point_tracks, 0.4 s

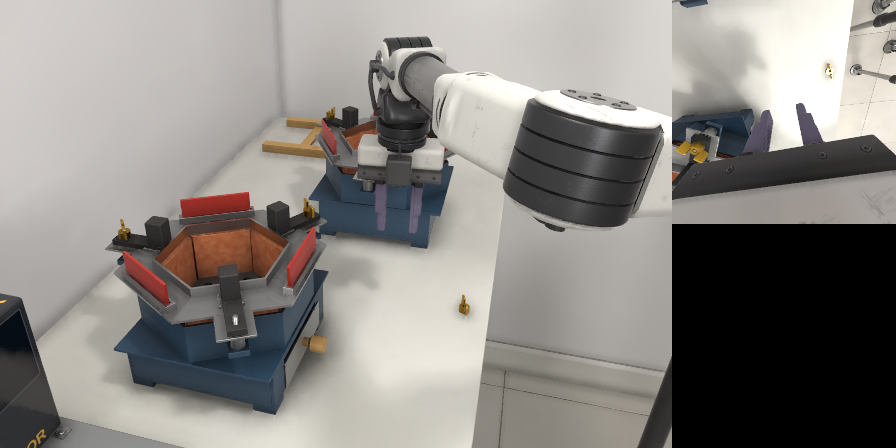R 87 -3 883, 0 87 50, 99 8 -15, 34. Base. Camera 1369, 0 -87 -50
0: (400.8, 141.5, 0.824)
1: (377.5, 218.9, 0.887)
2: (415.5, 222.1, 0.880)
base: (0.000, 0.000, 0.000)

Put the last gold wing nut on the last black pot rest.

0: (454.6, 195.2, 0.858)
1: (428.7, 264.8, 0.924)
2: (465.4, 270.8, 0.910)
